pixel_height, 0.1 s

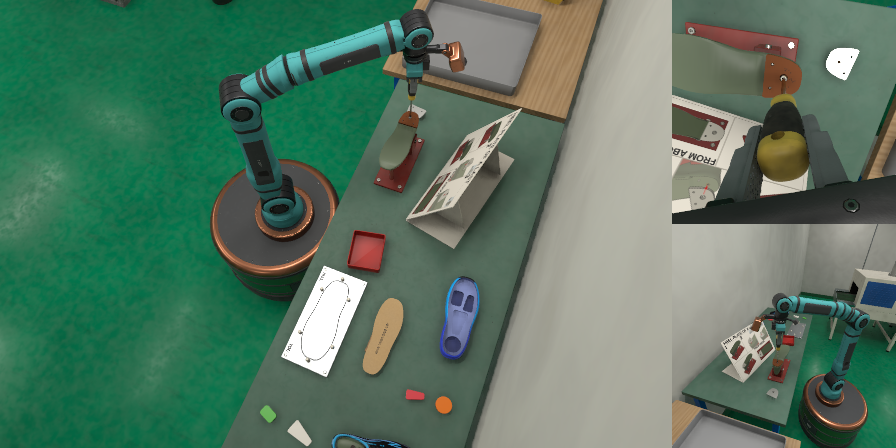R 130 1265 1079, 1 100 0, 5 0 100, 31. Base. Camera 1588, -8 90 43, 100 9 0

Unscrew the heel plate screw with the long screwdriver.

R412084321501435499490
